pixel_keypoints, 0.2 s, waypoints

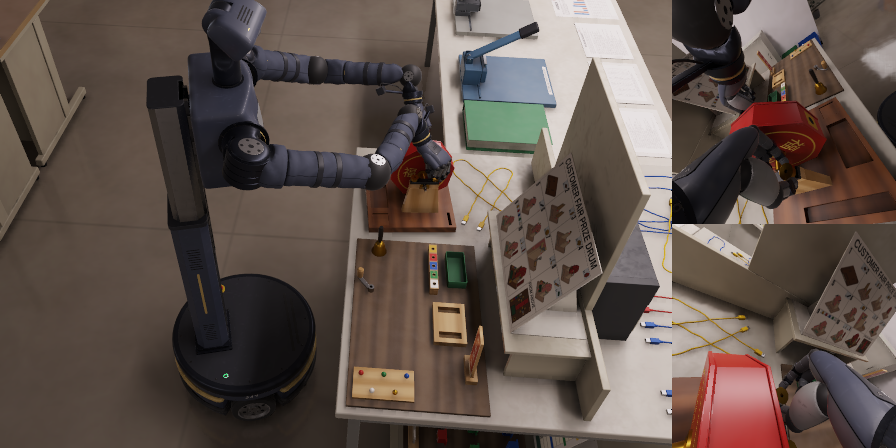R 310 -147 2019, -1 69 73, 84 40 -37, 10, tips 14 29 124, 16 62 125, 7 45 63, -10 42 57, -22 42 51. L 241 -256 2121, -2 69 73, -25 -71 66, 9, tips 16 -29 124, 15 -62 125, 7 -45 63, -10 -41 56, -22 -41 51. Base. Camera 1535, 2 -69 -73

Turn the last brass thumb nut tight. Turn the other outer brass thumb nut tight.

R603384500595426499600431500t503513497i501489497m500500500r499501499l500500500 L576337500572378498573385501t499487496i502512496m500500499r500500500l500500500 B500500500
